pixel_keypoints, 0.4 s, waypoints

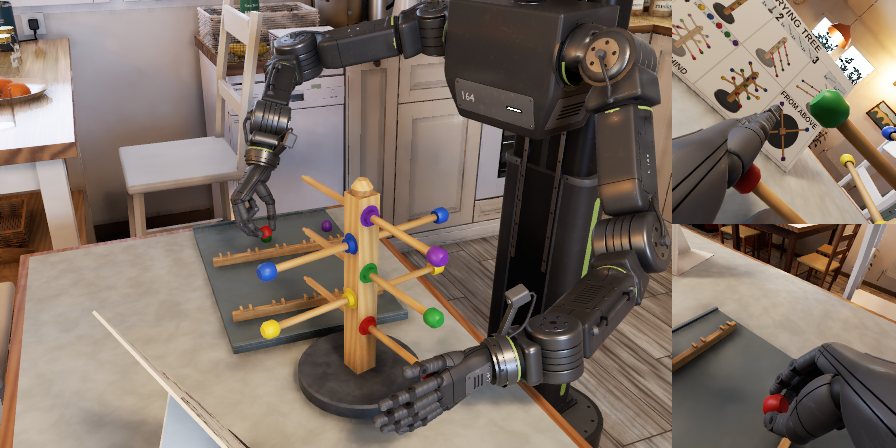R -131 9 1190, 38 91 14, -84 40 -36, 14, tips 13 25 104, 21 51 105, 4 52 105, -8 34 48, -18 34 44. L 72 169 812, -90 -14 42, 43 -51 75, 25, tips 47 -87 62, 23 -121 81, 3 -129 86, -15 -122 82, -33 -103 71. Base. Camera 611, 0 -90 -44

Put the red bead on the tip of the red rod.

R400456461446530416435539420t502519494i497491497m500490496r500499501l500500500 L652735500564681502549721498t500500500i500500500m500500500r501501500l500500500 B500500500
